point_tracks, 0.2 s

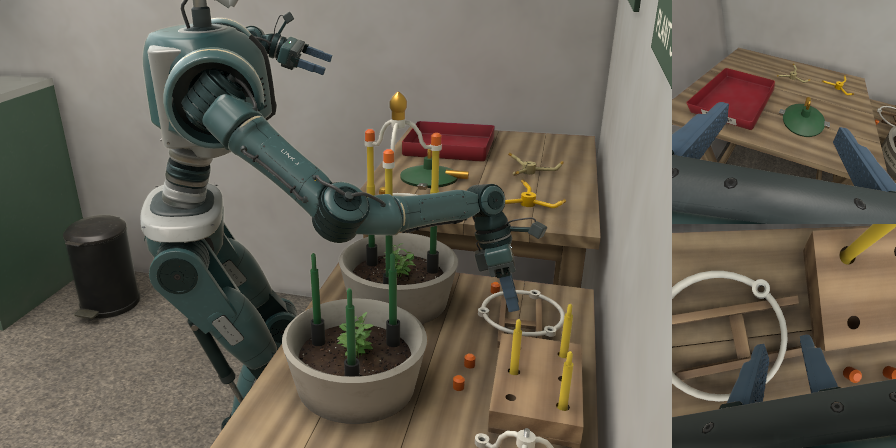R 346 151 1284, 30 94 15, -22 22 -95, 34. L -33 -444 1815, 94 33 3, -15 50 -85, 110. Base. Camera 776, -4 -91 -42
0: (495.4, 242.8, 1.266)
1: (511.0, 295.7, 1.309)
2: (511.9, 304.9, 1.258)
10: (282.3, 47.8, 1.811)
11: (319.2, 69.7, 1.760)
12: (326.9, 56.1, 1.871)
base: (0.000, 0.000, 0.000)

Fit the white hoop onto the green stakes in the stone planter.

0: (496.8, 245.3, 1.266)
1: (512.0, 298.2, 1.310)
2: (513.0, 307.5, 1.258)
